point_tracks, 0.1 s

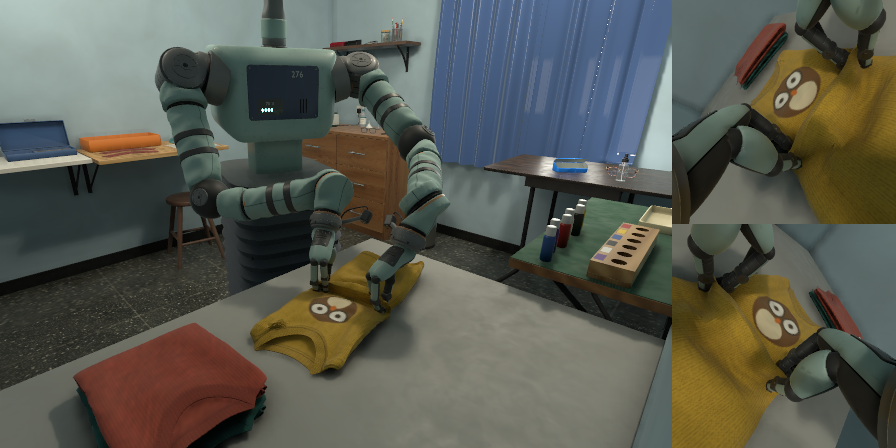R -25 126 773, 0 94 34, -30 32 -90, 2, tips 13 28 105, 18 42 105, 4 43 106. L 82 149 708, 0 94 34, 72 -23 65, 2, tips 12 -27 105, 18 -42 105, 4 -43 106. Base. Camera 398, 0 -94 -34
0: (321.8, 229.9, 0.732)
1: (324.3, 283.1, 0.782)
2: (320.8, 288.1, 0.763)
3: (0.013, 0.028, 0.105)
4: (0.018, 0.042, 0.105)
5: (0.004, 0.043, 0.106)
10: (382.6, 243.8, 0.668)
11: (383.5, 301.6, 0.716)
12: (375.7, 306.1, 0.701)
13: (0.012, -0.027, 0.105)
14: (0.018, -0.042, 0.105)
15: (0.004, -0.043, 0.106)
base: (0.000, 0.000, 0.000)

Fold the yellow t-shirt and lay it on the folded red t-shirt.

0: (321.7, 229.0, 0.730)
1: (324.0, 282.5, 0.780)
2: (320.8, 287.2, 0.762)
3: (0.018, 0.069, 0.080)
4: (0.014, 0.013, 0.087)
5: (0.004, 0.028, 0.097)
10: (383.2, 243.0, 0.666)
11: (383.7, 301.2, 0.713)
12: (376.7, 305.2, 0.700)
13: (0.019, -0.070, 0.080)
14: (0.015, -0.015, 0.088)
15: (0.004, -0.028, 0.097)
